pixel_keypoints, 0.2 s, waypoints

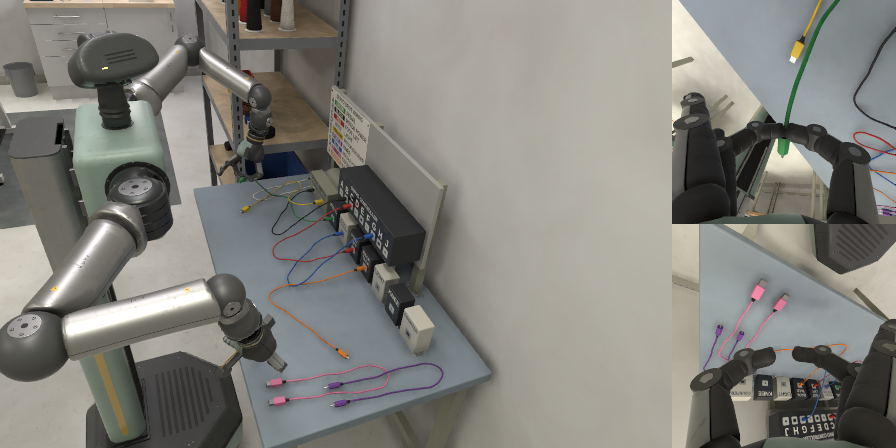R -159 302 1044, 9 55 83, -80 -46 39, 16, tips 0 -18 129, 23 101 131, 0 16 130, -23 102 129. L -328 -159 1629, -35 83 43, 92 40 -3, 0, tips 0 11 128, 23 -89 140, 0 -7 130, -23 -79 145. Base. Camera 1020, 8 -81 -59

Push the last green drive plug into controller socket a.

R417670500435703501425691499t500500500i500502498m500500500r500500500 L420386494416434494407431491t500488492i500500500m500520485r500500500 B500500500
